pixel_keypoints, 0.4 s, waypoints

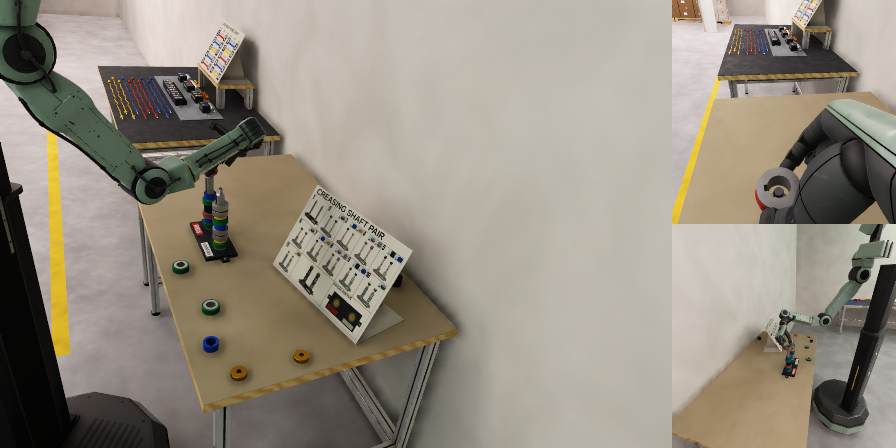R -410 -185 1592, -63 67 39, -2 -51 86, 26, tips 19 24 149, 19 86 150, 8 53 76, -14 51 68. Base. Camera 947, 13 -85 -51

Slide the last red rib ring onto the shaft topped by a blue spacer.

R395383506375425510377419502t503524494i503476494m500500500r500500500 B500500500
